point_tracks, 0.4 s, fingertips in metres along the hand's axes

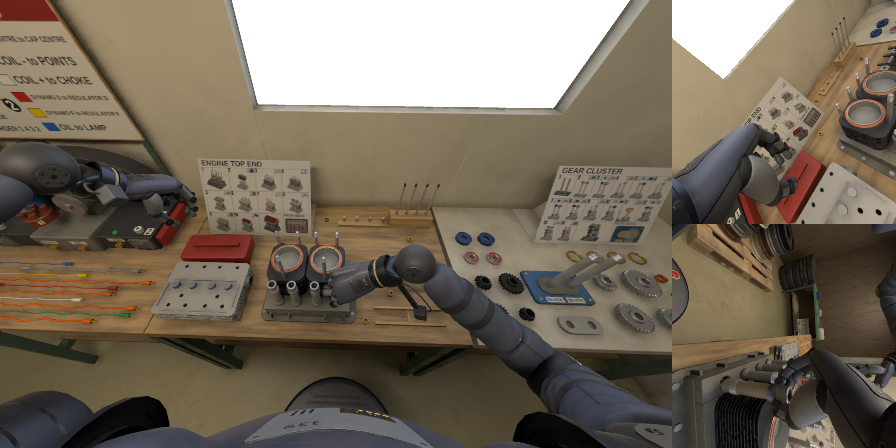R 4 156 570, -33 12 93, -84 41 -35, 18, tips 15 29 124, 24 62 126, 6 60 125, -10 42 56, -22 41 51. L -359 -17 523, 0 65 76, -44 68 -58, 24, tips 15 -27 124, 24 -67 125, 6 -67 125, -10 -40 66, -22 -39 59. Base. Head 2 49. Camera 739, 0 -65 -76
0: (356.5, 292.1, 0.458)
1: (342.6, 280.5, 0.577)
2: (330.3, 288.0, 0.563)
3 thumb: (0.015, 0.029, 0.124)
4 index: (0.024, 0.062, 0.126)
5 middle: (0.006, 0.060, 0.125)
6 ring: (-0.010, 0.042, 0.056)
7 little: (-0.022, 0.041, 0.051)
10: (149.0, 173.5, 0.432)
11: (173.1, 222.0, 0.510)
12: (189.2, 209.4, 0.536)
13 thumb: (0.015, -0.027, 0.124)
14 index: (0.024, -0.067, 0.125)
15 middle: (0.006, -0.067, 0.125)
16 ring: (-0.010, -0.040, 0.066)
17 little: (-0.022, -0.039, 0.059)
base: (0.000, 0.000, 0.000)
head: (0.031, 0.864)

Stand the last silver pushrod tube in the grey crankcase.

0: (352.6, 291.6, 0.461)
1: (337.2, 281.6, 0.577)
2: (329.6, 286.2, 0.569)
3 thumb: (0.016, 0.041, 0.121)
4 index: (0.023, 0.055, 0.124)
5 middle: (0.006, 0.055, 0.123)
6 ring: (-0.011, 0.042, 0.057)
7 little: (-0.021, 0.041, 0.051)
10: (149.1, 173.4, 0.432)
11: (173.1, 221.9, 0.510)
12: (189.2, 209.3, 0.536)
15 middle: (0.006, -0.066, 0.125)
16 ring: (-0.010, -0.041, 0.066)
17 little: (-0.021, -0.039, 0.059)
